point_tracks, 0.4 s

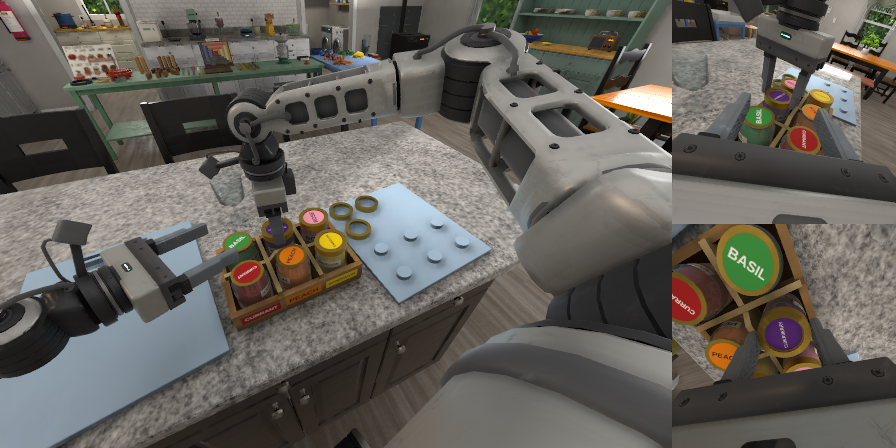R -115 5 497, 0 74 67, -30 -64 71, 59. L -190 30 397, 63 -40 66, 77 42 -48, 77. Base. Head -35 42. Camera 425, 0 -75 -66
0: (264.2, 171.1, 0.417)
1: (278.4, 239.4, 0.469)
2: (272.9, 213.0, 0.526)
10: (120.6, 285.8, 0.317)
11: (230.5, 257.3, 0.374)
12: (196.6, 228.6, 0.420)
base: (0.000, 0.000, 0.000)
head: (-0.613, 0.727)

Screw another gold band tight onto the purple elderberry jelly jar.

0: (261.5, 157.7, 0.402)
1: (277.8, 227.2, 0.458)
2: (270.2, 206.3, 0.504)
10: (120.7, 285.7, 0.318)
11: (230.4, 257.3, 0.374)
12: (196.6, 228.6, 0.421)
